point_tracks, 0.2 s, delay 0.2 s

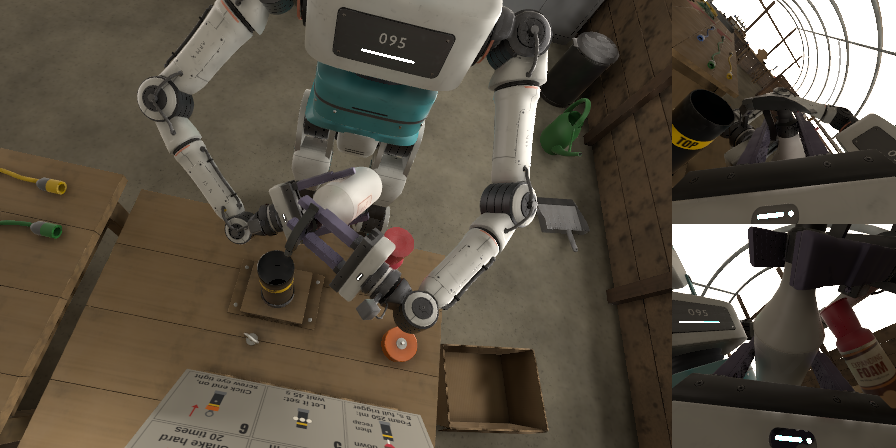R 41 -59 721, 94 -26 -20, 31 92 25, 86. L -62 -17 636, -75 -64 18, 44 -68 -59, 45. Base. Camera 845, 13 -40 -91
0: (300.4, 209.8, 0.746)
1: (347.4, 169.0, 0.708)
2: (362.6, 218.2, 0.735)
10: (351.0, 257.1, 0.614)
11: (307.1, 200.2, 0.617)
12: (293.4, 225.5, 0.655)
base: (0.000, 0.000, 0.000)

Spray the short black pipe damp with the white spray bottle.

0: (300.0, 209.4, 0.744)
1: (347.7, 170.0, 0.707)
2: (362.0, 217.0, 0.732)
10: (351.6, 257.2, 0.615)
11: (311.6, 193.3, 0.607)
12: (290.7, 231.8, 0.666)
